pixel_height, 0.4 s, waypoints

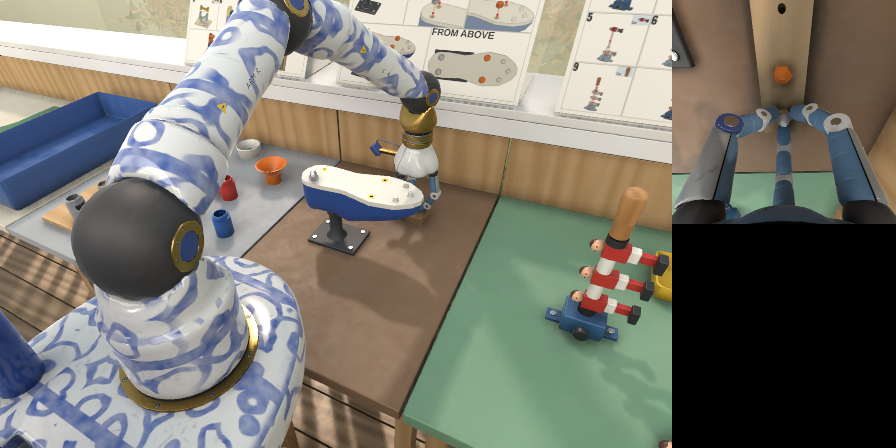R 130 557 771, -1 100 1, 87 0 49, 17, tips 0 -16 147, 15 8 147, -15 8 147. Base. Camera 589, -4 61 79, 100 7 0

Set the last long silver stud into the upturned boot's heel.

R412204029500500500483t500503499i493496499m505497500
